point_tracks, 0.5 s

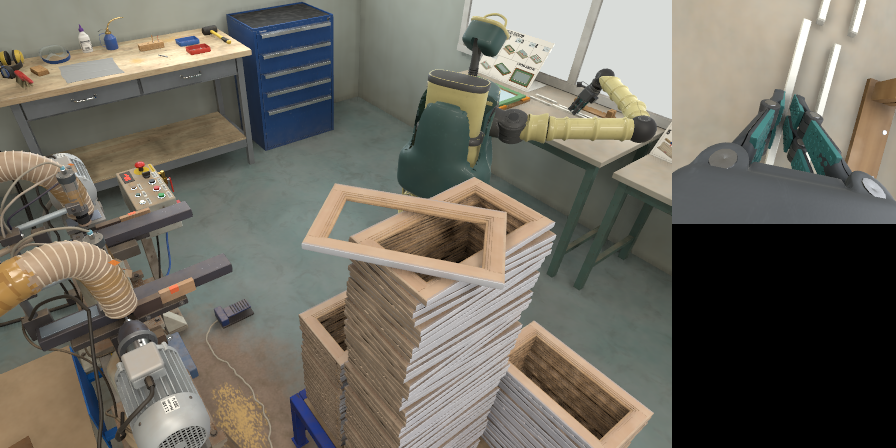R 1298 -625 2576, -24 49 84, 83 -34 44, 10. Base. Camera 1153, 0 -78 -62
0: (588.7, 92.3, 2.475)
1: (571.8, 108.9, 2.569)
2: (575.2, 107.6, 2.582)
base: (0.000, 0.000, 0.000)

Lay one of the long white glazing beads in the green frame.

0: (575.7, 77.3, 2.490)
1: (560.1, 94.4, 2.586)
2: (562.4, 93.5, 2.595)
